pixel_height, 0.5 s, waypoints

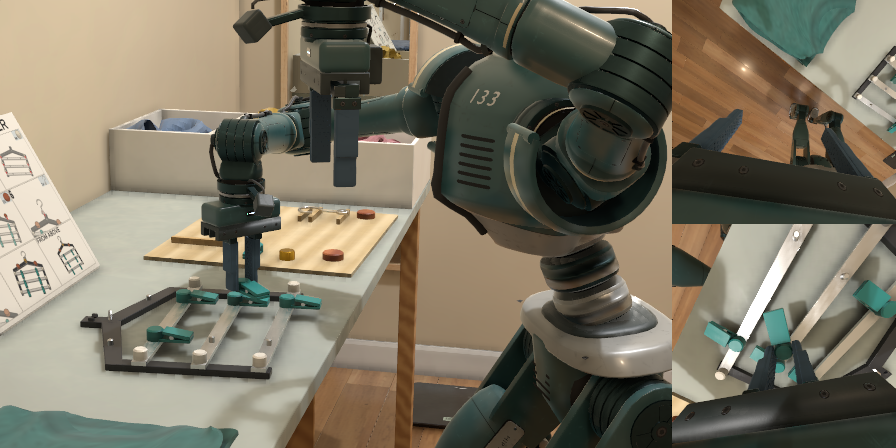R -131 487 1562, 0 100 0, -77 0 -64, 23. L -1 210 1069, 0 100 0, -20 0 98, 110. Base. Camera 556, 0 25 97, 100 -2 0

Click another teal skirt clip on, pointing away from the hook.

R221296071499455501490 L331161346500500500500 B500500500
